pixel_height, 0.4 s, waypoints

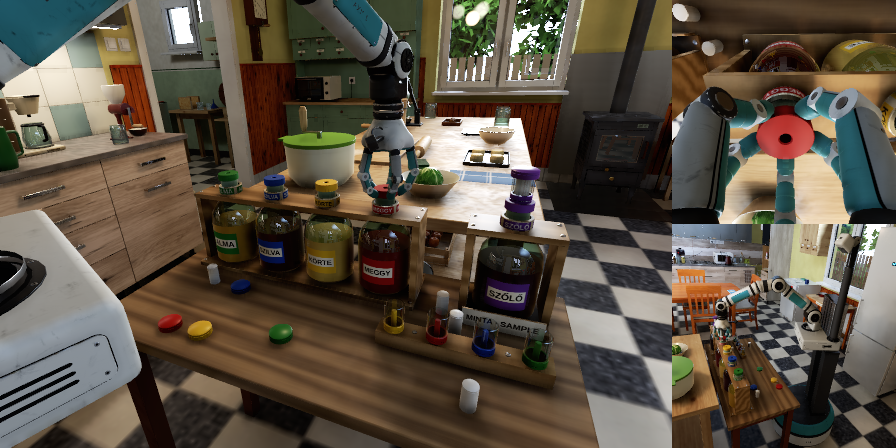R 99 244 739, 0 100 0, -21 0 98, 42, tips 0 -28 145, 28 -9 145, 18 24 145, -16 25 145, -27 -7 145. Base. Camera 491, -1 40 92, 100 3 0

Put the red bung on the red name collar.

R385189247500500500489t500499500i499500500m499500500r500500501l500500501 B500500500
